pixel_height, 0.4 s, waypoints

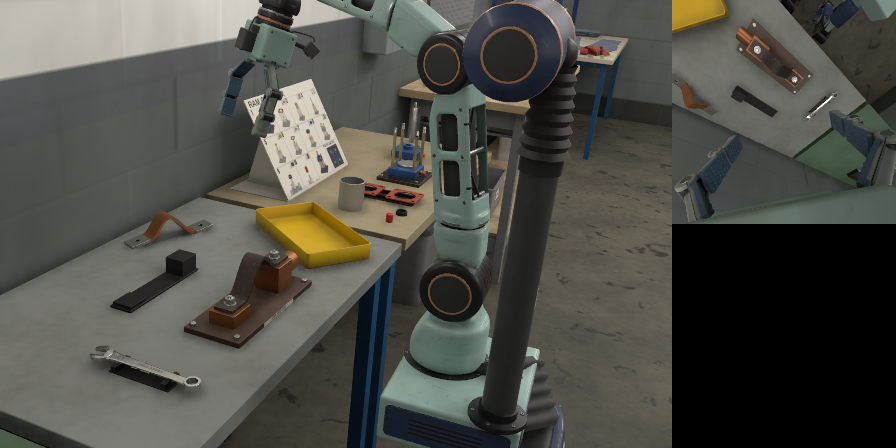R -150 331 1290, -27 95 -14, 50 1 -87, 138. Base. Camera 704, 2 37 93, 100 -7 0

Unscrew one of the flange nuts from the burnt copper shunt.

R260189231512496475500 B500500500
